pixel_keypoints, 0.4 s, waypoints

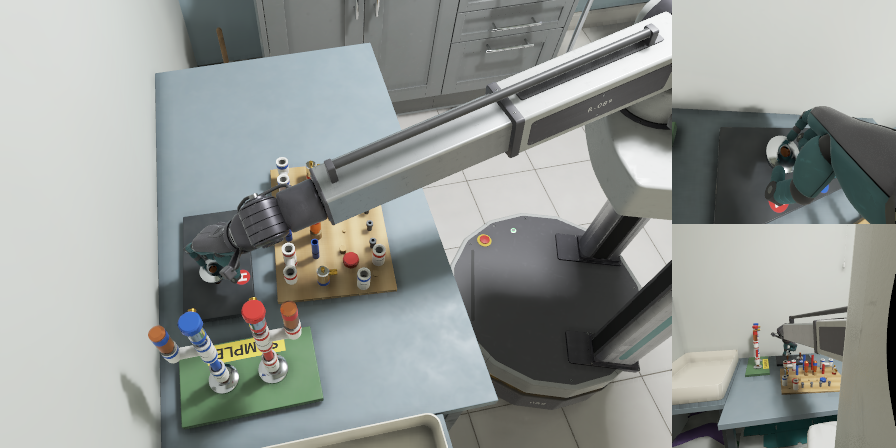R -236 94 1051, -7 66 75, -88 -40 27, 19, tips 16 21 106, 17 77 105, 7 33 71, -8 29 64, -17 31 58. Base. Camera 1803, -2 -55 -84

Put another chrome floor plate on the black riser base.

R377525528387585527378578524t502515495i502485494m500500500r499500499l501500500
